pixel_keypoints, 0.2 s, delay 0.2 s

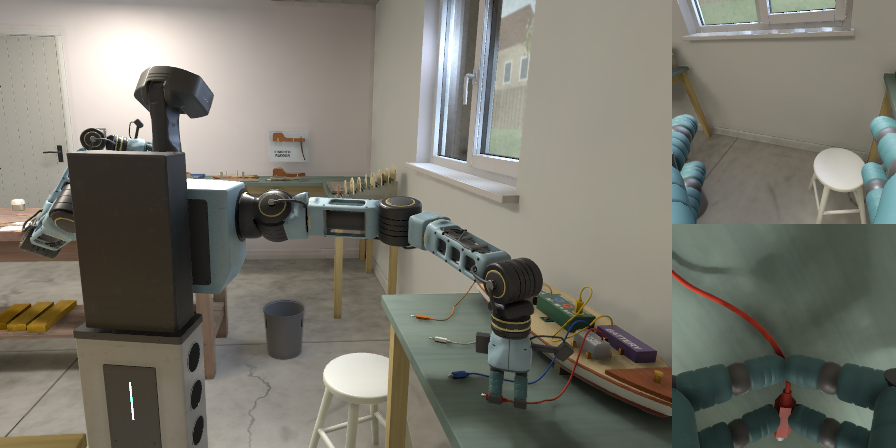R 290 305 747, 5 98 20, -40 20 -89, 0, tips 19 -6 109, 19 7 109, -19 10 110, -19 -10 109. L -509 -209 1386, 87 15 47, 41 30 -86, 112, tips 19 66 131, 19 -66 131, -19 -66 131, -19 66 131. Camera 476, 2 -98 -22

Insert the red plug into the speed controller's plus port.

R675659506676753503676763503t500502499i500497498m500495497r500505497 L296386500339405500335394500
